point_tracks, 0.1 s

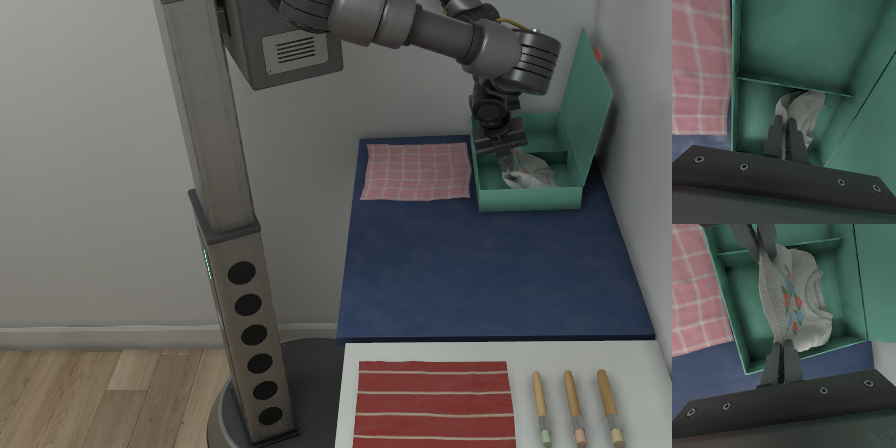R 388 -133 1848, 33 60 73, 94 -22 -25, 4. L 400 -206 1948, 32 82 47, 94 -22 -26, 6. Base. Camera 1093, -9 -81 -57
0: (496.4, 127.9, 1.761)
1: (501.1, 165.5, 1.851)
2: (511.5, 163.0, 1.845)
10: (491.0, 91.8, 1.892)
11: (508.2, 135.5, 1.944)
12: (497.2, 138.3, 1.951)
base: (0.000, 0.000, 0.000)

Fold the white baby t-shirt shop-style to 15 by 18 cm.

0: (491.6, 130.2, 1.765)
1: (496.3, 167.8, 1.855)
2: (505.1, 165.9, 1.850)
10: (486.5, 94.0, 1.896)
11: (502.3, 138.2, 1.950)
12: (491.9, 140.5, 1.956)
base: (0.000, 0.000, 0.001)
